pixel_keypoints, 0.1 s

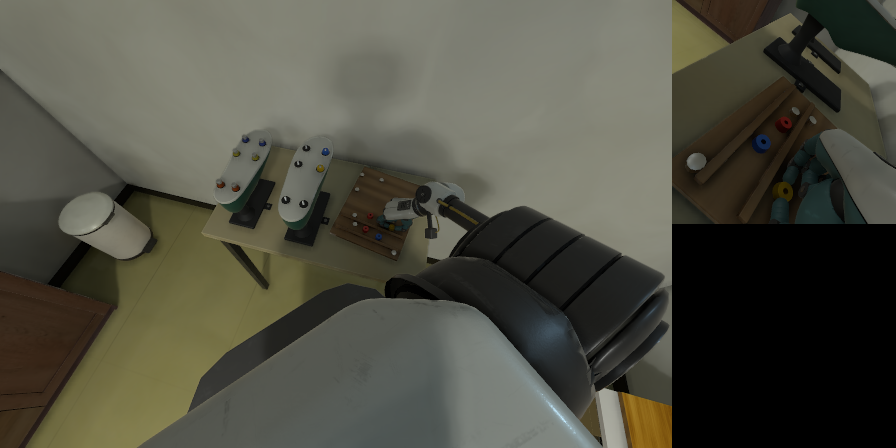R 180 12 879, 0 48 88, -96 -24 13, 6, tips 18 31 106, 18 62 108, 6 43 67, -10 40 60, -21 40 54. Base. Head -33 61. Camera 785, 0 -48 -88

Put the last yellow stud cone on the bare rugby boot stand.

R562475500557505501552503499t500505498i501493497m500500497r500501497l500501498 B500500500
